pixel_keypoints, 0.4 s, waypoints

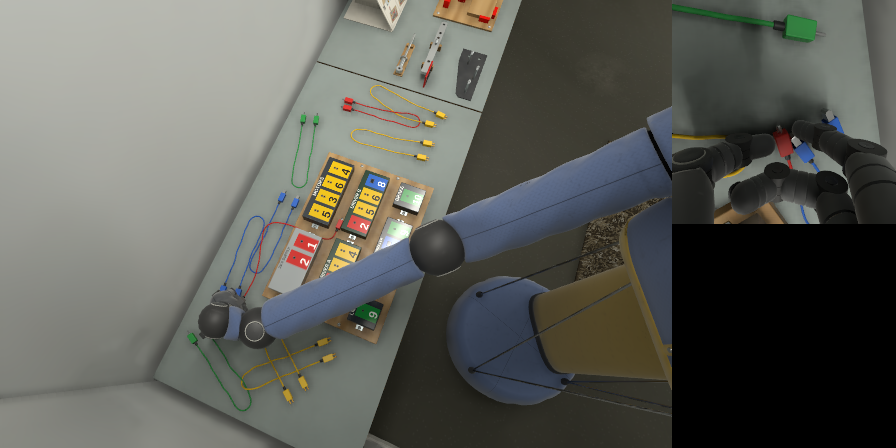R -281 231 1137, -7 7 100, -64 -77 1, 0, tips 0 -21 167, 15 18 178, -15 -26 119. Base. Camera 2005, -5 -32 -95

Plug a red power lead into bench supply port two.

R396622502406618502401610502t500500500i500499500m500501500 B500500501
